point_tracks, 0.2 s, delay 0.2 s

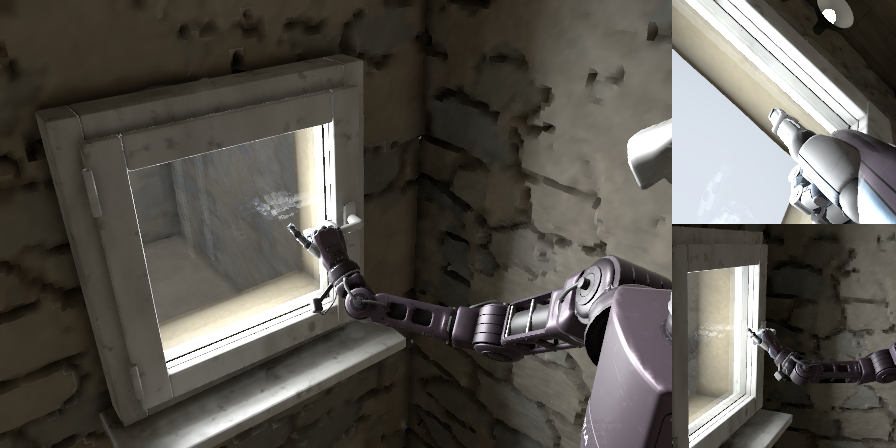R -66 18 1259, -58 -30 76, -7 -91 -41, 0, tips 59 79 66, 18 32 50, 4 32 45, -10 32 43, -24 36 57. Camera 1898, -2 -88 -47
0: (336.3, 250.9, 1.168)
1: (303.2, 236.0, 1.263)
2: (302.3, 227.2, 1.255)
3: (0.059, 0.079, 0.066)
4: (0.018, 0.032, 0.050)
5: (0.004, 0.032, 0.045)
6: (-0.010, 0.032, 0.043)
7: (-0.024, 0.036, 0.057)

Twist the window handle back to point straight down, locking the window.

0: (333.8, 245.6, 1.175)
1: (301.5, 232.7, 1.272)
2: (300.4, 223.9, 1.264)
3: (0.054, 0.081, 0.067)
4: (0.019, 0.035, 0.049)
5: (0.004, 0.036, 0.044)
6: (-0.010, 0.033, 0.040)
7: (-0.024, 0.037, 0.055)
